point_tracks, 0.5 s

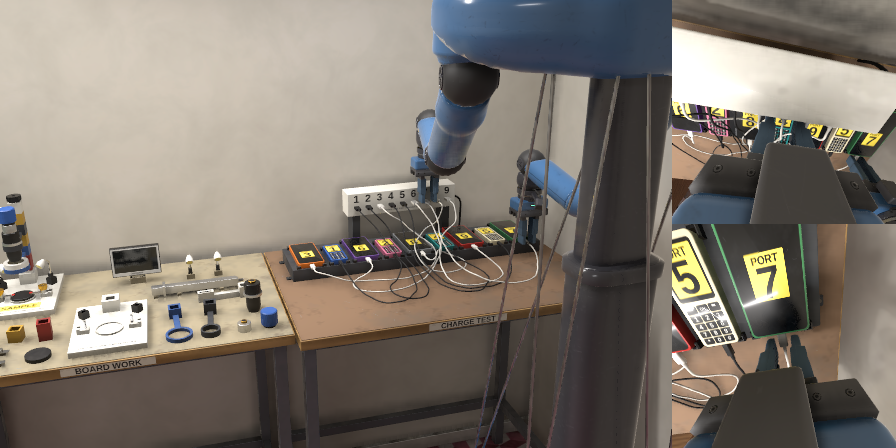R 545 42 2014, 3 94 33, 97 -11 22, 21. L 269 -77 2071, 2 94 34, 97 -10 22, 26. Base. Camera 1608, -3 -94 -34
0: (528.2, 197.5, 1.975)
1: (519.3, 238.5, 2.010)
2: (532.3, 236.8, 2.019)
10: (427.7, 157.0, 2.030)
11: (434.1, 196.1, 2.076)
12: (419.4, 197.5, 2.066)
base: (0.000, 0.000, 0.000)

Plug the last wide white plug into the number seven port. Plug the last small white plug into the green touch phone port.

0: (530.7, 187.1, 1.951)
1: (521.6, 228.7, 1.987)
2: (534.8, 227.1, 1.996)
10: (432.4, 164.7, 1.939)
11: (439.3, 205.4, 1.985)
12: (424.0, 207.0, 1.975)
